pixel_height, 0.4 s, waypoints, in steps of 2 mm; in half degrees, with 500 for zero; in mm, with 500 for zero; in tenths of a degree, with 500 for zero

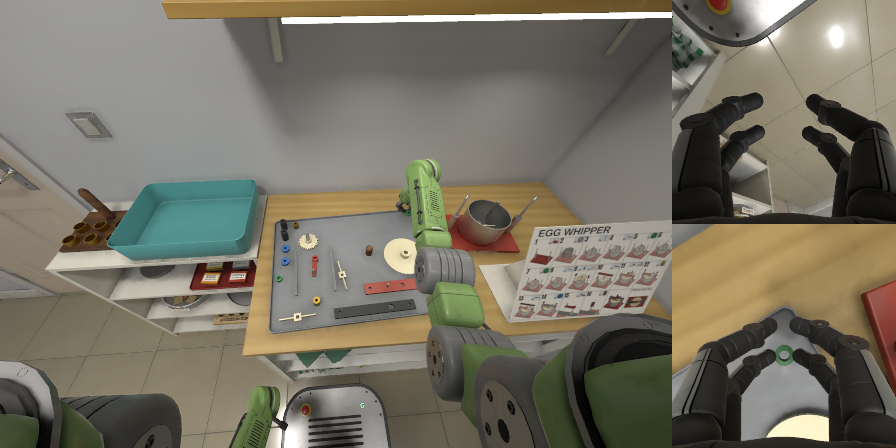R 286 657 624, 15 93 35, 92 0 -39, 11, tips 18 -14 147, 18 13 147, -18 16 148, -18 -16 148. L -262 1074 2, -23 97 -11, -45 -21 -87, 40, tips 18 28 147, 18 -28 147, -18 -28 147, -18 28 147. Base. Camera 1583, 0 77 64, 100 0 0

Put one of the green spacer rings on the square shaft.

R410205468499501500501t500500500i500500500m500492497r500508497 L261416254500500500499i500500500m500500500r500501500 B500500500
